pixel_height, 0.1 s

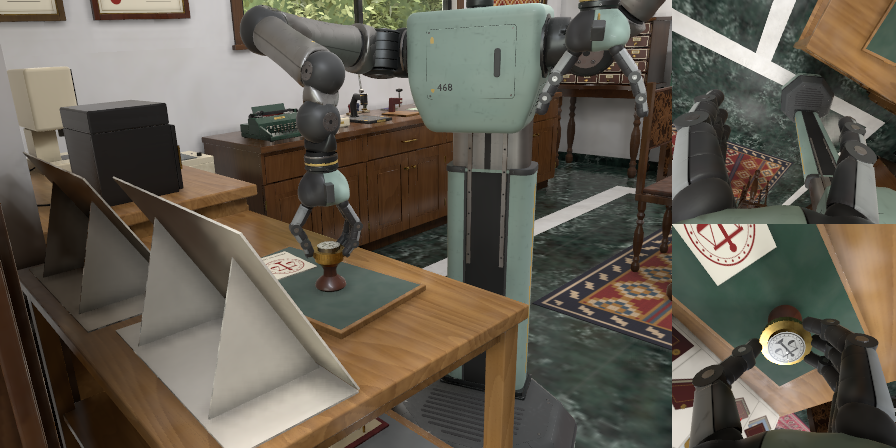R -36 355 982, 0 100 1, 97 -1 25, 55, tips 0 -34 144, 23 29 145, 0 38 146, -23 30 146. L 409 116 930, 0 100 0, -89 0 46, 126, tips 0 76 145, 23 -74 147, 0 -74 147, -23 -74 147. Base. Camera 447, -2 30 95, 100 6 0

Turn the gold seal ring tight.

R327247089500558500485t500527492i500490498m500478496r500488498 L590104331 B500500500
